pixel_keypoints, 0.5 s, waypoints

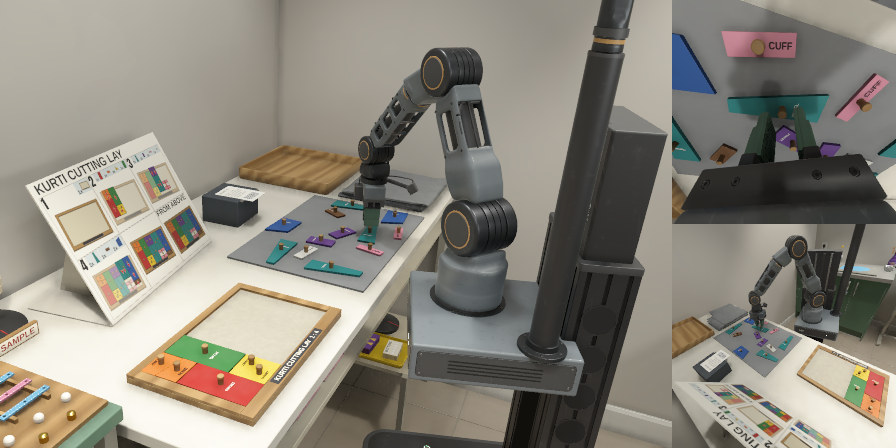R 91 -14 1576, -5 92 38, 3 38 -92, 25. Base. Camera 651, 5 -92 -39

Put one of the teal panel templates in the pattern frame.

R537428502533488502534498503
